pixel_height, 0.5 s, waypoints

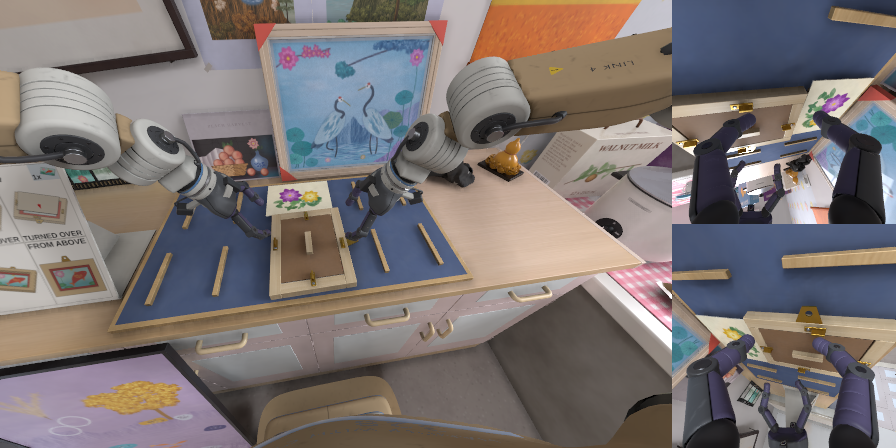R 32 359 353, -46 86 23, -3 25 -97, 68, tips 0 -43 146, 0 42 146. L -167 358 355, 37 86 35, -32 -24 92, 67, tips 0 42 146, 0 -41 146. Base. Head -10 47. Camera 444, 0 73 68, 100 0 0

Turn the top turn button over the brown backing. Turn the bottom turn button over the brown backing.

R350217084499500499499t500500500i500500500 L260215085500500500501t500500500i500500500 B500500500
